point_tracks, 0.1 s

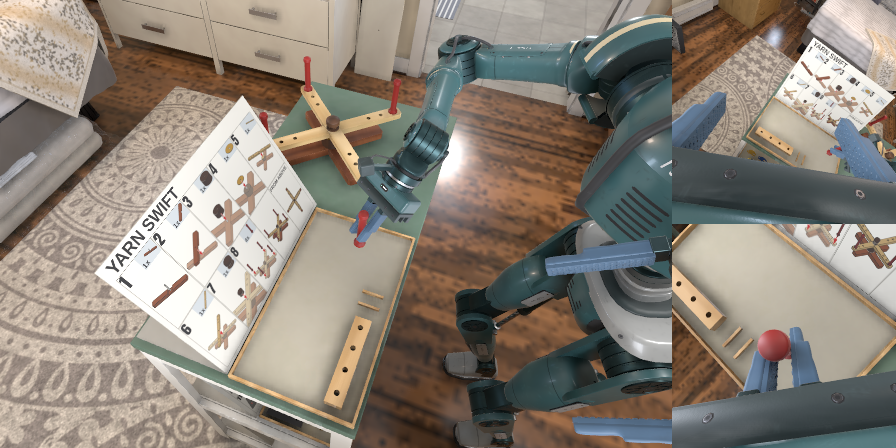R 46 15 813, -51 74 45, -56 -68 48, 14. L 187 90 332, -87 18 46, 4 -91 42, 110. Base. Camera 777, 2 -60 -80
0: (395.1, 181.6, 0.760)
1: (364.4, 236.9, 0.805)
2: (354.1, 224.8, 0.821)
10: (784.6, 329.2, 0.276)
11: (560.0, 259.6, 0.359)
12: (593.0, 431.5, 0.304)
base: (0.000, 0.000, 0.000)

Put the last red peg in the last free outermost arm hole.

0: (399.4, 155.2, 0.792)
1: (366.4, 206.2, 0.843)
2: (361.0, 199.4, 0.853)
10: (785.0, 329.1, 0.276)
11: (560.1, 259.8, 0.359)
12: (593.4, 431.8, 0.304)
